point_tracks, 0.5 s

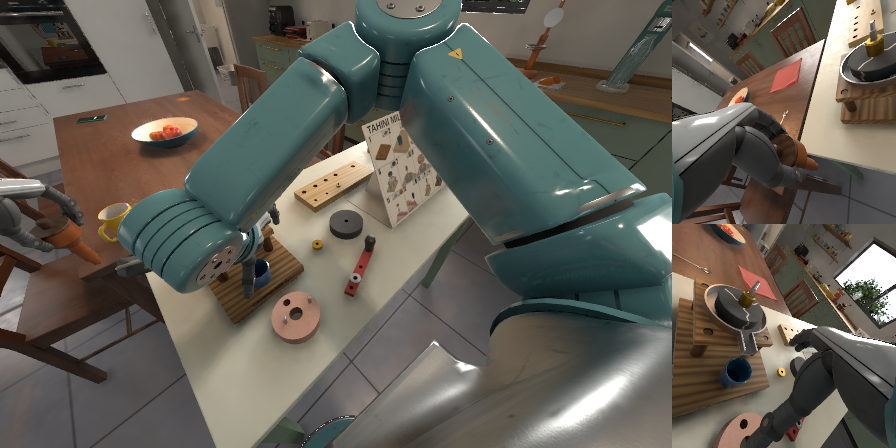R -136 53 411, 1 62 78, 5 -78 62, 96, tips 15 -31 112, 21 120 115, 4 120 117. L -502 13 407, 0 70 71, 2 71 -70, 46, tips 15 -14 124, 21 -74 125, 4 -75 125. Base. Camera 493, 0 -70 -71
0: (238.1, 207.8, 0.317)
1: (252.2, 281.9, 0.375)
2: (268.3, 227.0, 0.447)
3: (0.015, -0.031, 0.112)
4: (0.021, 0.120, 0.115)
5: (0.004, 0.120, 0.117)
10: (-14.1, 173.4, 0.322)
11: (42.9, 244.2, 0.384)
12: (73.6, 217.6, 0.430)
13: (0.015, -0.014, 0.124)
14: (0.021, -0.074, 0.125)
15: (0.004, -0.075, 0.125)
base: (0.000, 0.000, 0.000)

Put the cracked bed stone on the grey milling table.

0: (201.3, 157.2, 0.316)
1: (230.7, 238.2, 0.376)
2: (229.0, 192.0, 0.444)
3: (0.015, -0.026, 0.114)
5: (0.004, 0.121, 0.116)
10: (-14.4, 173.1, 0.322)
11: (46.6, 240.7, 0.389)
12: (70.3, 220.1, 0.425)
13: (0.017, -0.042, 0.118)
14: (0.020, -0.057, 0.121)
15: (0.004, -0.065, 0.122)
